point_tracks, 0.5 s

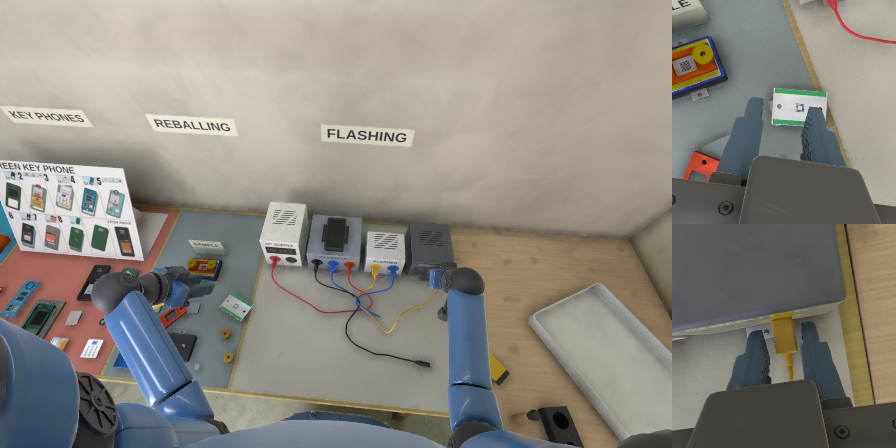R 299 156 930, 5 10 99, 100 8 -6, 28. L -336 152 801, 33 12 94, 82 47 -34, 33. Base. Camera 896, 0 -59 -81
0: (449.8, 279.4, 0.811)
1: (429.0, 275.5, 0.932)
2: (445.6, 276.9, 0.929)
10: (161.7, 286.9, 0.688)
11: (208.8, 289.1, 0.792)
12: (194.6, 277.9, 0.810)
base: (0.000, 0.000, 0.000)

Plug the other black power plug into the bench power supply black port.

0: (460.8, 284.0, 0.771)
1: (436.5, 279.3, 0.891)
2: (453.7, 280.0, 0.890)
10: (187.3, 293.2, 0.689)
11: (232.1, 297.4, 0.788)
12: (219.3, 284.3, 0.809)
